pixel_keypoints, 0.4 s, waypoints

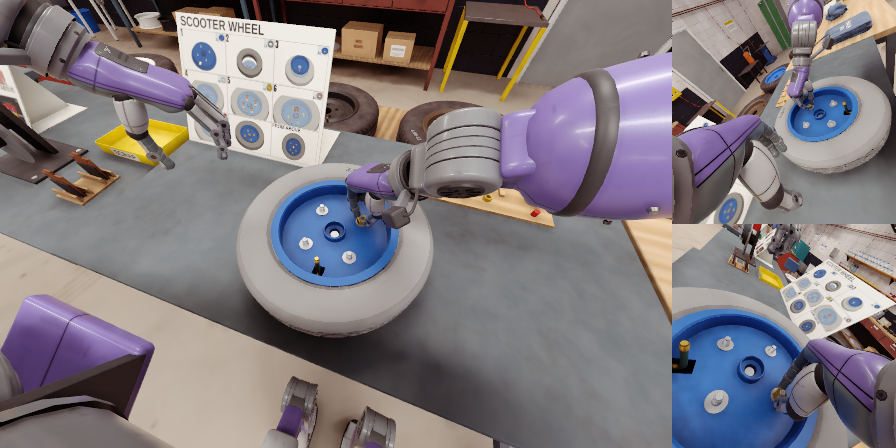R 50 -14 424, 0 58 82, -61 -65 46, 4, tips 14 33 124, 16 59 125, 7 45 62, -10 43 55. L -213 -103 337, 0 58 81, -93 29 -21, 60, tips 15 -9 124, 21 -85 125, 4 -84 125, -12 -85 122. Base. Head 19 55. Camera 412, 0 -58 -81

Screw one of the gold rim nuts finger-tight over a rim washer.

R533413499528492502522482496t513525489i503479491r500500500 L301257500327406499387386502t500500500i500500500m500500500r500501500 B500500500
